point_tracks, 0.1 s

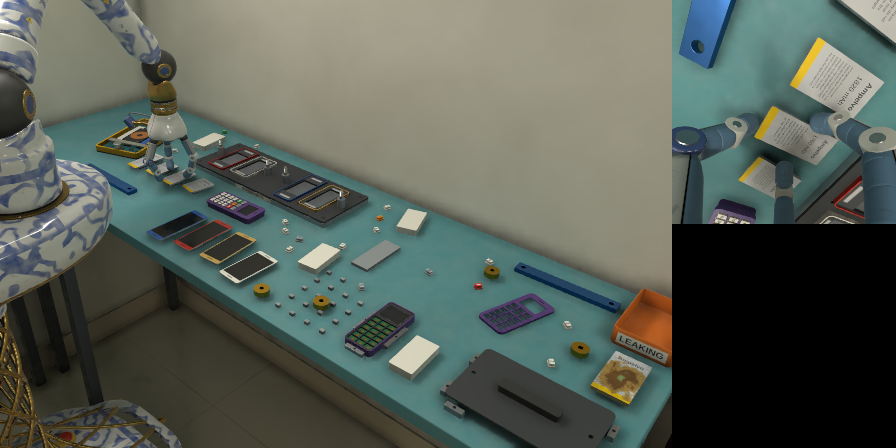R -388 -126 1533, -2 86 51, 66 -38 65, 53, tips 0 -35 147, 30 17 147, -30 18 147. Base. Camera 1516, 2 -86 -51
0: (165.2, 122.4, 1.471)
1: (158.1, 175.0, 1.509)
2: (183.6, 165.0, 1.557)
3: (0.000, -0.035, 0.147)
4: (0.030, 0.017, 0.147)
5: (-0.030, 0.018, 0.147)
base: (0.000, 0.000, 0.000)

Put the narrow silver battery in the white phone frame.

0: (166.0, 126.2, 1.476)
1: (158.8, 178.7, 1.513)
2: (184.5, 168.5, 1.561)
3: (0.000, -0.034, 0.147)
4: (0.031, 0.018, 0.147)
